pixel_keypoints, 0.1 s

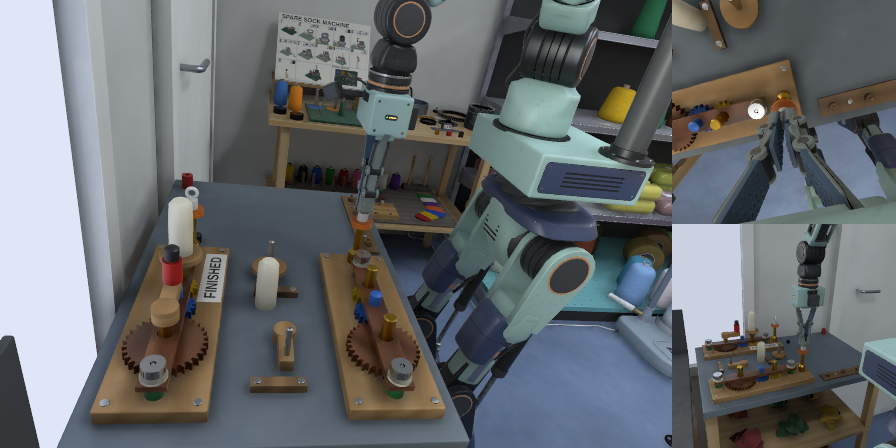R 50 -41 759, -15 88 46, -14 -48 87, 4. Base. Camera 447, 15 -88 -46

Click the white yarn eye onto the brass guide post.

R542356499530464502527456496 B500500500
